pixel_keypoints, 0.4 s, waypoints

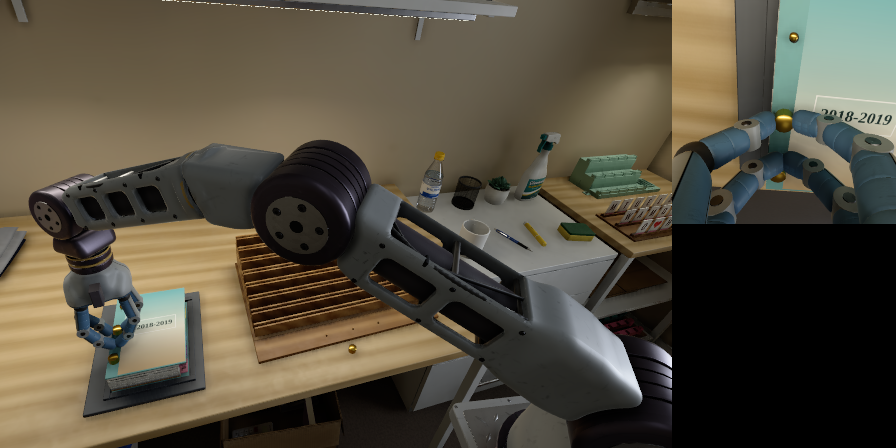R -387 192 669, -4 87 49, 90 -19 40, 10, tips 18 -13 146, 18 14 146, -18 4 146, -18 -6 146. Base. Camera 1458, 10 -81 -58

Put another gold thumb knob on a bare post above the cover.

R262581500268661509281665487t499500500i500501501m500500500r500499501 B500500500
